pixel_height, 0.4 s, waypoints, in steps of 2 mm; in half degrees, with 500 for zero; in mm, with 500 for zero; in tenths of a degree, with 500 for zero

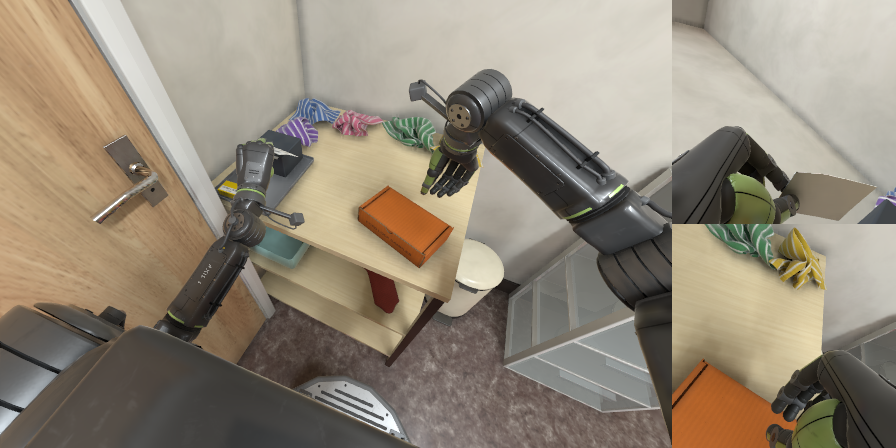R 203 394 418, -29 94 -14, 67 31 67, 10, tips 15 35 124, 21 59 125, 4 59 125, -13 59 122, -27 62 109. L -165 379 535, -9 32 94, -19 92 -33, 0, tips 15 -41 124, 17 -52 125, 6 -44 64, -11 -42 57, -22 -41 52. Base. Camera 1336, 0 78 62, 100 0 0

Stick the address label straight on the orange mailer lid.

R426188469500501500501t500500500i500500500m500500500r500500500l500500500 L298157477500513500501t501496499i501506497m500500500r500500501l501501501 B500500500
